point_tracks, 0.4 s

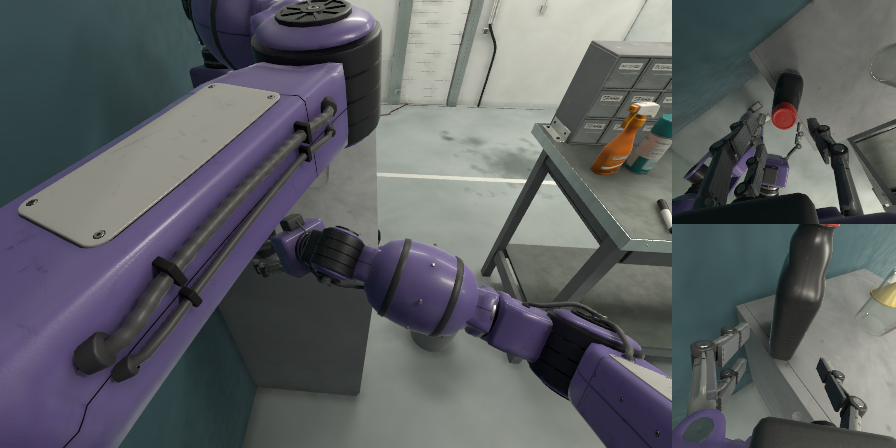R -133 37 687, -55 -4 84, 75 -46 47, 102. L -182 -131 615, 0 79 61, 43 -55 72, 70. Camera 1483, 0 -72 -69
0: (299.1, 245.1, 0.587)
1: (249.7, 253.9, 0.658)
2: (296.9, 226.9, 0.716)
10: (229.6, 92.0, 0.542)
11: (256.2, 147.5, 0.648)
12: (226.7, 165.9, 0.583)

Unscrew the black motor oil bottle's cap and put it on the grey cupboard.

0: (299.2, 245.0, 0.587)
1: (249.7, 253.8, 0.658)
2: (297.0, 226.9, 0.716)
10: (229.0, 92.0, 0.542)
11: (255.8, 147.5, 0.648)
12: (226.1, 165.9, 0.583)
